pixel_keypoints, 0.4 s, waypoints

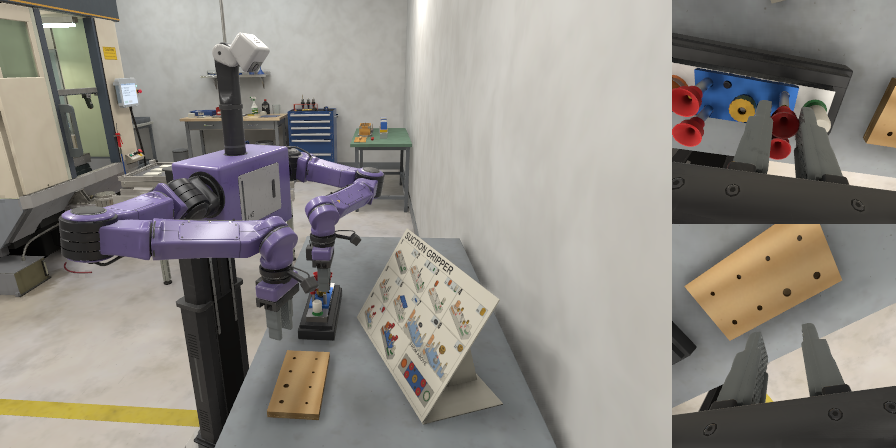R -120 227 938, 2 94 34, -42 32 -85, 33. L -32 168 1202, 2 94 34, -10 34 -94, 24. Base. Camera 689, -2 -94 -34

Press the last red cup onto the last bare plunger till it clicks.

R441580500451644500438663500 L486532502487596506489587498 B500500499
